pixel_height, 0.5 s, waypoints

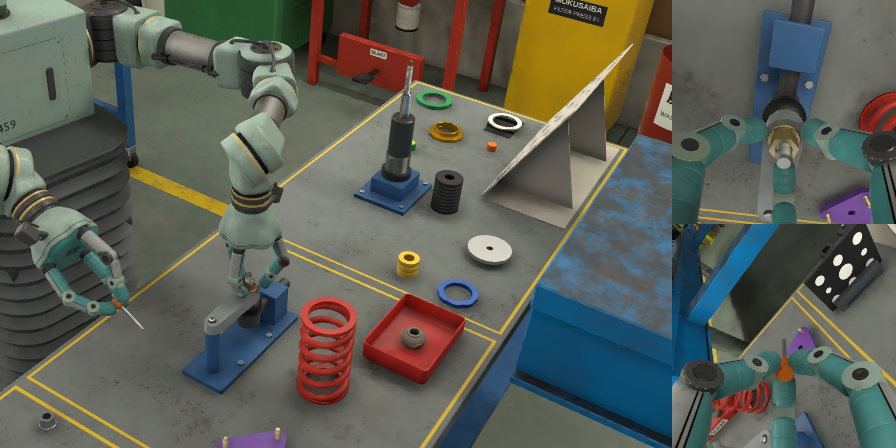R -237 752 865, 72 44 -53, -48 88 7, 8, tips 0 -11 146, 11 6 146, -11 6 146. L -74 865 1059, 0 100 1, 99 0 14, 30, tips 0 23 147, 21 -11 147, -20 -11 146. Base. Camera 995, 4 57 82, 100 -7 0

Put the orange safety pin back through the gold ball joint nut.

R115298243500500500492t500510495i481493489m520491487 L248279131500487500486t500492500i492504499m506503500 B500500500
